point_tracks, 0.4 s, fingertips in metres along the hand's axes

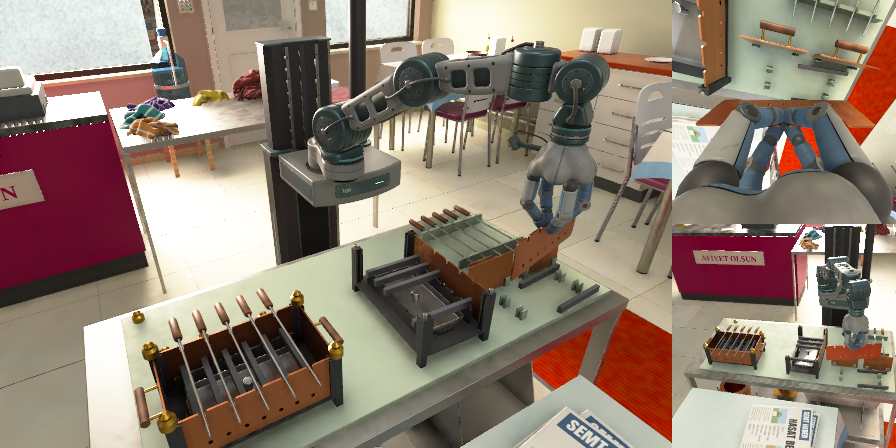R 402 -2 824, 4 88 48, 100 1 -9, 3, tips 0 -11 157, 11 0 157, 0 12 156, -11 0 157. Base. Camera 623, -3 -87 -49
0: (562.5, 161.4, 0.766)
1: (542.6, 221.7, 0.825)
2: (555.5, 221.8, 0.823)
3 thumb: (0.000, -0.011, 0.157)
4 index: (0.011, 0.000, 0.157)
5 middle: (0.000, 0.012, 0.156)
6 ring: (-0.011, 0.000, 0.157)
base: (0.000, 0.000, 0.000)

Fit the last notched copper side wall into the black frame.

0: (499.8, 153.7, 0.741)
1: (486.5, 217.2, 0.797)
2: (495.3, 214.7, 0.804)
3 thumb: (0.000, 0.006, 0.147)
4 index: (-0.013, 0.000, 0.141)
5 middle: (0.000, -0.011, 0.141)
6 ring: (0.014, 0.000, 0.140)
